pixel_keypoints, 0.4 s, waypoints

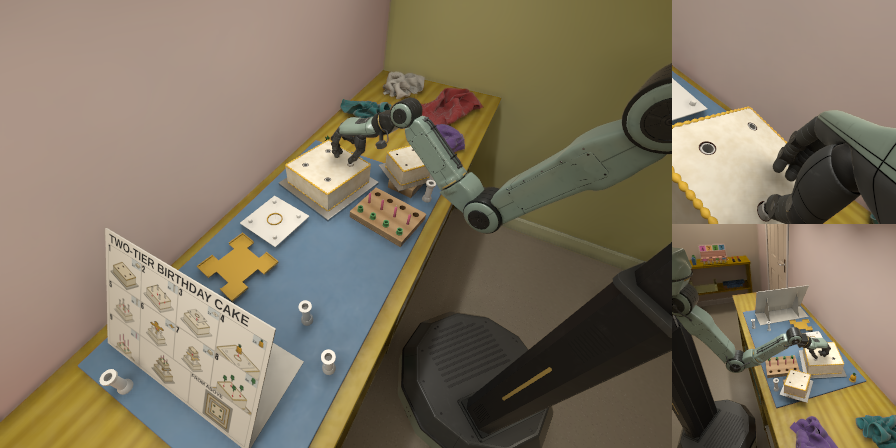R 31 -229 1071, -21 55 81, -84 -52 13, 28, tips 19 33 149, 31 80 150, 8 80 150, -13 48 79. Base. Camera 790, -1 -66 -75

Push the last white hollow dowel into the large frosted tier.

R517361512515408511501396512t500498501i501501499m500500499r500500500 B500500500
